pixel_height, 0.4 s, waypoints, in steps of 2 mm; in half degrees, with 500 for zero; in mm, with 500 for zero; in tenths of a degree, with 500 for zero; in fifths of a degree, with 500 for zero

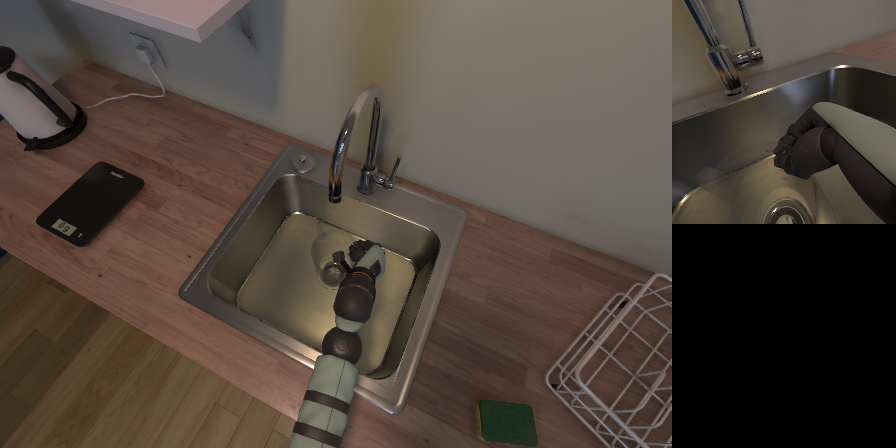R 50 755 345, -38 70 60, 88 7 47, 0, tips 15 41 124, 21 53 126, 5 53 124, -11 49 122, -28 49 109. Base. Head 26 61. Camera 1612, 0 88 48, 100 0 0

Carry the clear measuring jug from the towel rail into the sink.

R354247426499500500500t505525489i499484493m500495498r500495497l500500500 B500500500
